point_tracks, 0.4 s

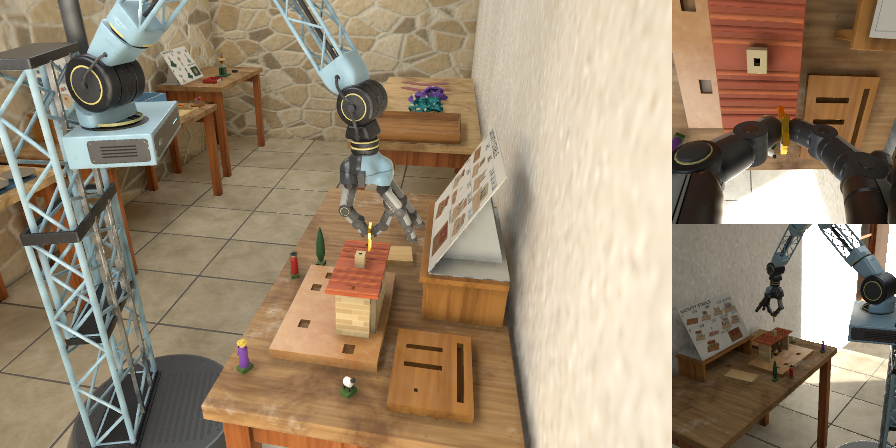R 76 7 1116, 8 90 43, 97 2 -23, 1, tips 0 -13 175, 30 107 171, 0 11 177, -30 95 177. Camera 789, -2 -90 -45
0: (365.9, 175.7, 1.064)
1: (364.5, 226.1, 1.118)
2: (373.6, 226.3, 1.113)
3: (0.000, -0.013, 0.175)
4: (0.030, 0.107, 0.171)
5: (0.000, 0.011, 0.177)
6: (-0.030, 0.095, 0.177)

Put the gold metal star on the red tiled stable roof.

0: (357.9, 177.7, 1.114)
1: (356.5, 225.7, 1.168)
2: (365.2, 226.0, 1.163)
3: (0.000, -0.005, 0.172)
4: (0.030, 0.108, 0.171)
5: (0.000, -0.003, 0.171)
